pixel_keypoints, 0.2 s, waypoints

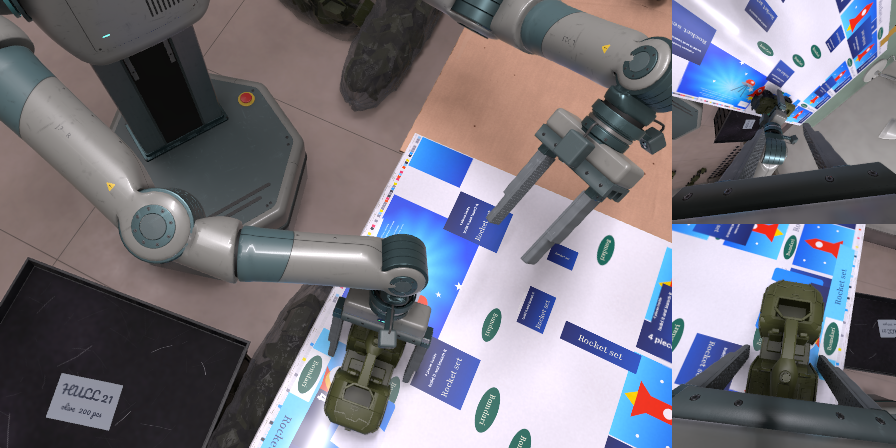R 59 236 997, -13 69 71, -94 -30 12, 124. L 246 15 792, -51 73 45, 41 67 -62, 69. Camera 1037, 0 -37 -93

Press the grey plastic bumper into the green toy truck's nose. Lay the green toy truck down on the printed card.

R546641497
